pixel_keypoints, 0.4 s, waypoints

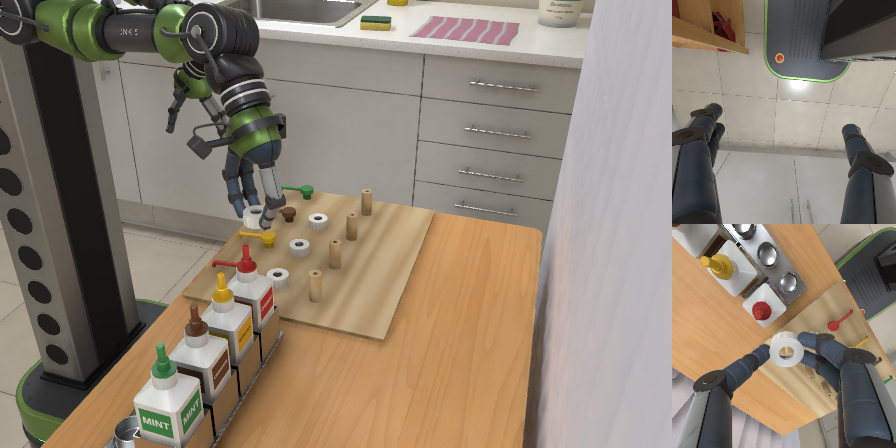R -108 -16 869, -2 85 53, -59 -44 68, 28, tips 0 -22 145, 12 23 146, -12 23 146. L -328 -219 1505, -1 86 51, -95 -17 27, 126, tips 0 75 145, 12 -74 147, -12 -74 147. Base. Camera 1394, 1 -86 -50

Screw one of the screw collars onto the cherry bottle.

R403373449414508457401492447t500512496i500490497m500489497 L357287500335355500390367500 B500500500
